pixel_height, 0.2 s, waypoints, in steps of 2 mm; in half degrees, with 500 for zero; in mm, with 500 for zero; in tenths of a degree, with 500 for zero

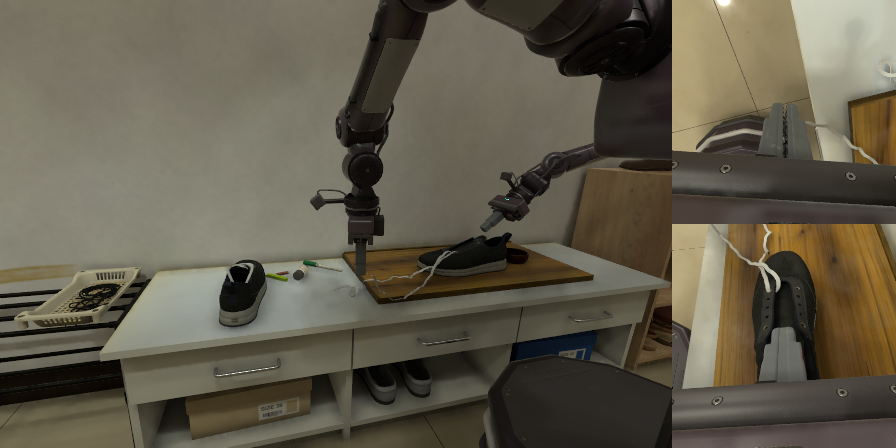R 474 252 967, -74 64 -19, -25 0 97, 0. L 57 256 622, 3 100 5, 9 -5 99, 2. Base. Camera 808, 1 25 97, 100 -2 0

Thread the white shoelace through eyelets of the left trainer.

R484226278 L373270268505531507498 B500500500
